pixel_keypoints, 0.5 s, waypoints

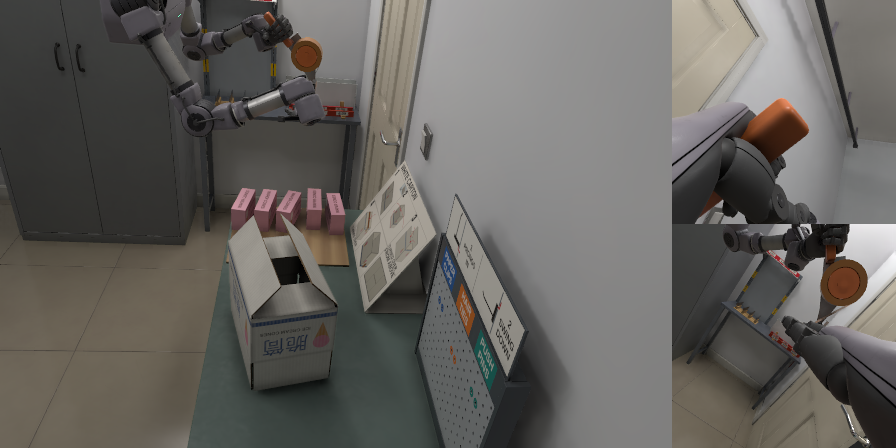R -117 -293 1694, -11 58 81, -7 -82 58, 29, tips 56 104 74, 30 143 97, 5 153 102, -20 145 97, -44 122 85. L -206 -645 1739, -5 52 -85, -76 53 37, 6, tips 15 -10 124, 20 -33 78, 5 -30 77, -10 -25 73, -24 -26 78. Base. Camera 1803, 8 -84 -53

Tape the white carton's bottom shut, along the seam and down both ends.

R465321499463374498463354501t500500500i500500500m500500500r500500500l500500500 L443199499434215501441204498t500500500i500500496m500500493r500499495l500500500 B516476415
